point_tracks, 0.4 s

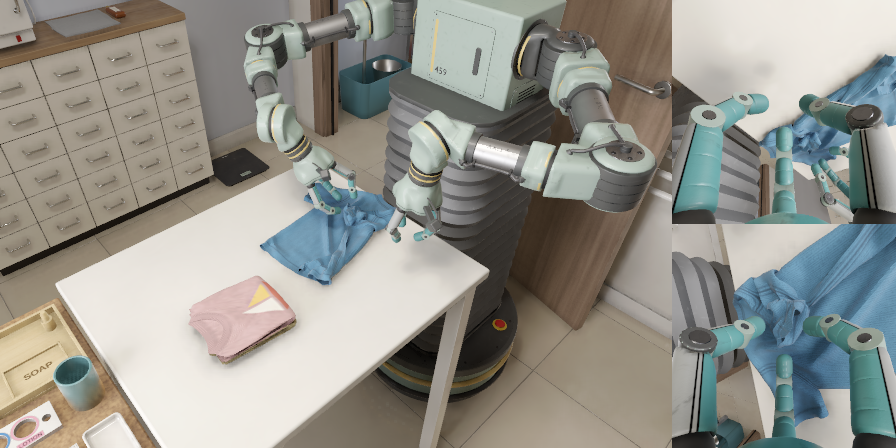R 13 -57 1196, 58 64 50, -81 41 41, 42, tips 0 -29 147, 25 14 146, -25 15 146. L 142 14 1049, -11 67 73, -75 43 -51, 34, tips 0 25 147, 22 -12 147, -22 -12 147. Base. Camera 1642, 0 -76 -65
0: (309.5, 161.7, 1.136)
1: (351.8, 192.4, 1.183)
2: (330.0, 203.9, 1.209)
3: (0.000, -0.029, 0.147)
4: (0.025, 0.014, 0.146)
5: (-0.025, 0.015, 0.146)
10: (418.8, 187.3, 0.960)
11: (395.8, 235.8, 1.035)
12: (413.9, 224.1, 1.062)
13: (0.000, 0.025, 0.147)
14: (0.022, -0.012, 0.147)
15: (-0.022, -0.012, 0.147)
base: (0.000, 0.000, 0.000)

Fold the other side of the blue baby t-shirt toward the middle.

0: (318.7, 176.2, 1.160)
1: (359.9, 205.6, 1.208)
2: (338.1, 216.7, 1.233)
10: (418.7, 187.3, 0.960)
11: (395.7, 235.8, 1.035)
12: (413.9, 224.1, 1.062)
14: (0.022, -0.013, 0.147)
